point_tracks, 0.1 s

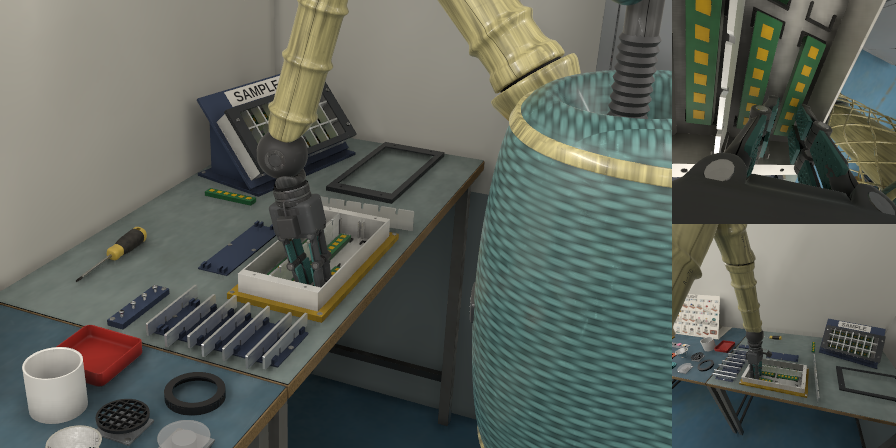R -41 94 1590, 22 92 31, 89 -6 -45, 24. Base. Camera 790, 2 -91 -42
0: (296.4, 213.0, 1.552)
1: (301.2, 276.1, 1.600)
2: (323.0, 275.3, 1.580)
base: (0.000, 0.000, 0.000)

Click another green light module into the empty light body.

0: (296.9, 214.2, 1.553)
1: (301.7, 277.2, 1.600)
2: (323.5, 276.5, 1.580)
